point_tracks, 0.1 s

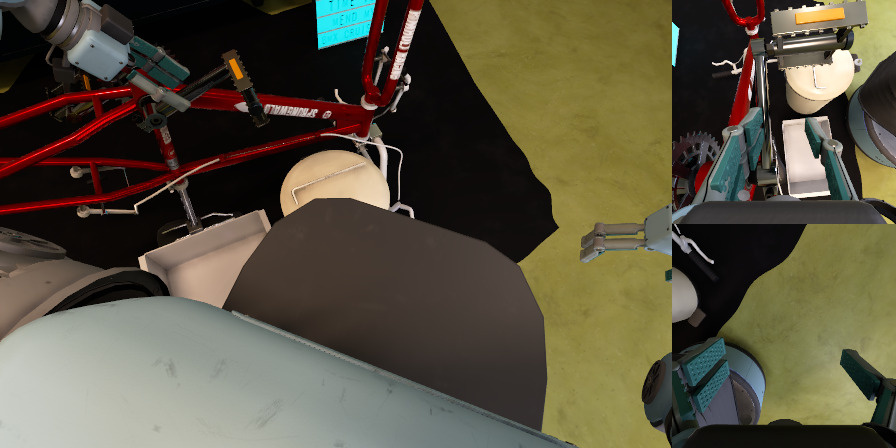R 475 65 593, 0 43 90, 94 32 -15, 120. L -262 -221 586, 48 20 85, 32 87 -38, 49. Camera 1072, 0 -43 -90
0: (689.1, 233.0, 0.484)
1: (580.1, 248.8, 0.603)
2: (670.3, 277.2, 0.582)
10: (96.6, 40.4, 0.484)
11: (177.1, 102.7, 0.573)
12: (170.6, 71.9, 0.600)

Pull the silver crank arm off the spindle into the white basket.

0: (688.9, 232.9, 0.484)
1: (580.0, 248.7, 0.603)
2: (670.3, 277.2, 0.582)
10: (102.5, 50.4, 0.522)
11: (181.3, 101.0, 0.609)
12: (173.9, 74.6, 0.633)
